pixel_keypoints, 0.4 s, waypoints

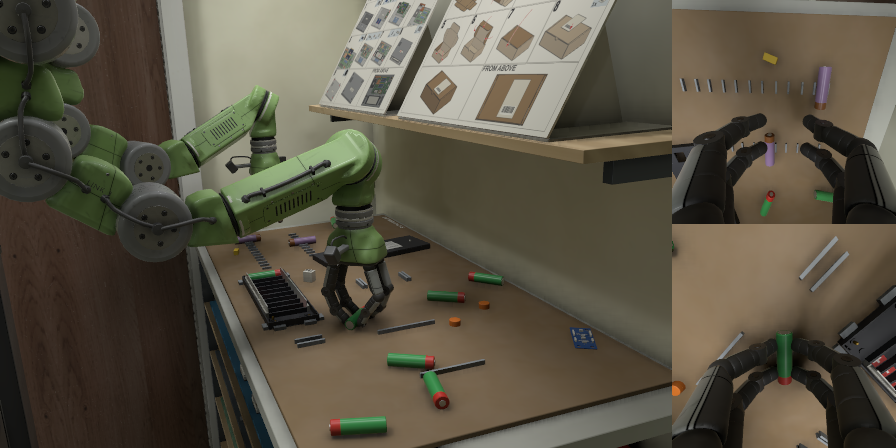R 37 145 1002, 5 97 25, -89 -7 44, 12, tips 18 -13 146, 18 15 146, -18 15 146, -18 -14 146. L -157 -21 1444, 5 97 25, -32 -23 92, 40, tips 18 28 147, 18 -27 147, -18 -27 147, -18 28 147. Base. Camera 1279, -5 -97 -25

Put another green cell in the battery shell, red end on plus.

R515509499524616502514613497t500514494i500480491m500481491r500518492 L429410500430481502436490498t500500500i500499500m500499500r500500500 B500500500
